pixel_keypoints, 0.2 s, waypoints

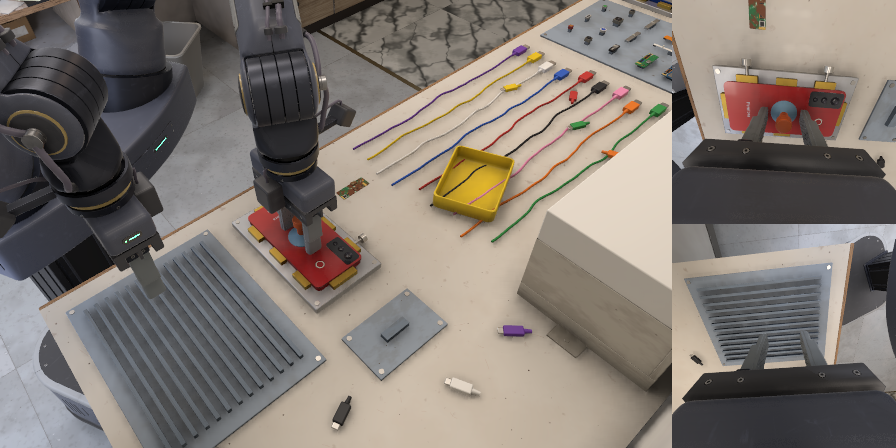R -216 52 597, 4 66 75, -64 -56 53, 46. L -48 10 716, 4 66 75, 64 56 -53, 46. Camera 1372, -5 -66 -75

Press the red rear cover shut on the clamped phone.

R268455499320596499294542499 L454409497475525503452494492
